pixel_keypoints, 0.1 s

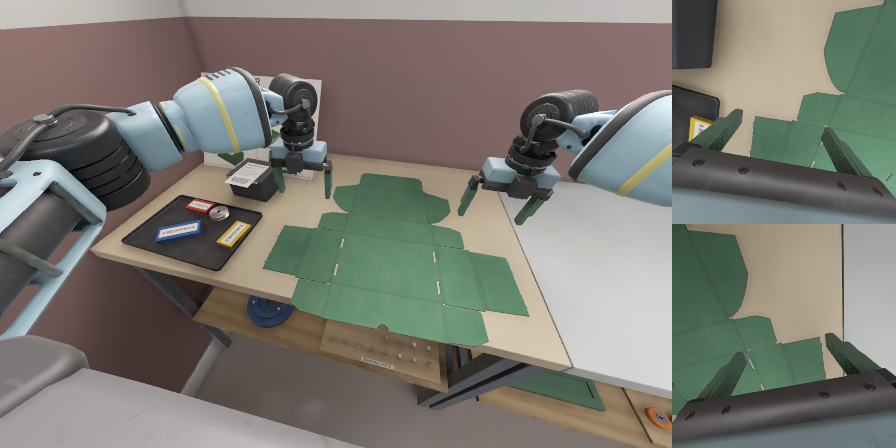R 345 -22 500, -2 71 70, 97 17 -15, 110. L -79 -85 561, 1 71 70, 98 15 -16, 110. Base. Head 12 45. Camera 436, 0 -71 -71

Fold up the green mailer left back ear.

R682419517630484509672494519 L462385513486456517452449506
